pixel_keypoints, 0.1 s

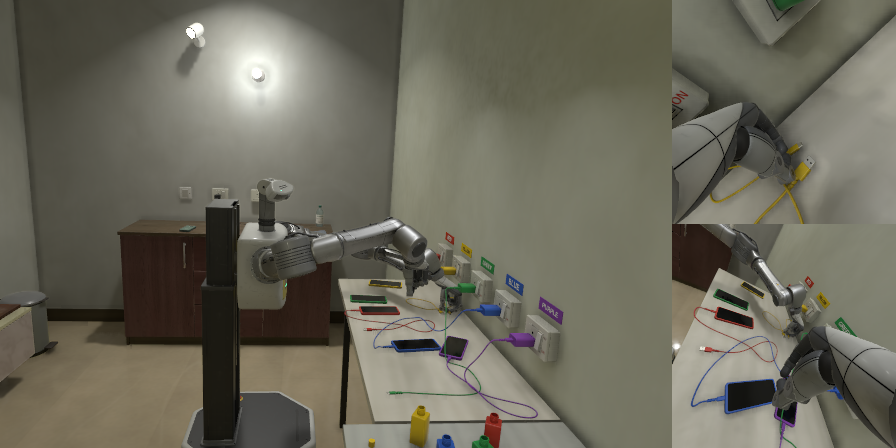R 242 222 1446, 0 96 27, 43 -24 87, 0, tips 18 40 122, 19 60 124, 7 47 80, -11 43 71. L 458 356 1843, -6 98 19, -99 -9 11, 0, tips 18 -42 122, 19 -59 122, 7 -47 79, -11 -43 70. Base. Camera 690, 4 -98 -19

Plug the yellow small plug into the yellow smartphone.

R577549500t500500499i500500500m500500500r500500500 L614589500609631501614632501t501495499i501504499m500500498r500500499 B500500500
